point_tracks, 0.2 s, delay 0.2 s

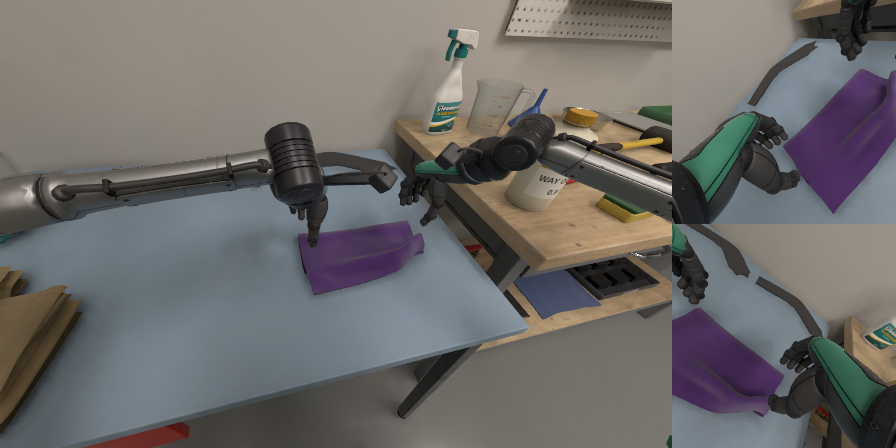R 162 -30 526, -16 74 65, -38 -66 65, 50, tips 15 14 124, 21 79 125, 4 80 126, -12 80 122, -27 82 109. L -40 8 476, -5 73 69, 1 69 -73, 51, tips 15 -14 124, 21 -80 125, 4 -80 125, -13 -80 122, -28 -82 109. Base. Head -14 30. Camera 1221, 5 -74 -67
0: (439.0, 155.1, 0.447)
1: (424.5, 219.6, 0.503)
2: (404.6, 198.3, 0.549)
3: (0.015, 0.014, 0.124)
4: (0.021, 0.079, 0.125)
5: (0.004, 0.080, 0.126)
6: (-0.012, 0.080, 0.122)
7: (-0.027, 0.082, 0.109)
10: (313.5, 171.3, 0.394)
11: (312.7, 241.0, 0.451)
12: (314.7, 214.5, 0.502)
13: (0.015, -0.014, 0.124)
14: (0.021, -0.080, 0.125)
15: (0.004, -0.080, 0.125)
16: (-0.013, -0.080, 0.122)
17: (-0.028, -0.082, 0.109)
base: (0.000, 0.000, 0.000)
head: (-0.243, 0.523)

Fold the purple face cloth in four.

0: (444.0, 161.2, 0.439)
1: (427.9, 224.6, 0.498)
2: (410.0, 205.1, 0.538)
3: (0.015, 0.016, 0.124)
4: (0.021, 0.077, 0.125)
5: (0.004, 0.077, 0.125)
6: (-0.012, 0.077, 0.122)
7: (-0.027, 0.080, 0.109)
10: (319.0, 186.7, 0.380)
11: (317.9, 253.4, 0.442)
12: (318.7, 230.5, 0.483)
13: (0.015, -0.019, 0.124)
14: (0.021, -0.069, 0.125)
15: (0.004, -0.074, 0.125)
16: (-0.013, -0.075, 0.122)
17: (-0.028, -0.072, 0.109)
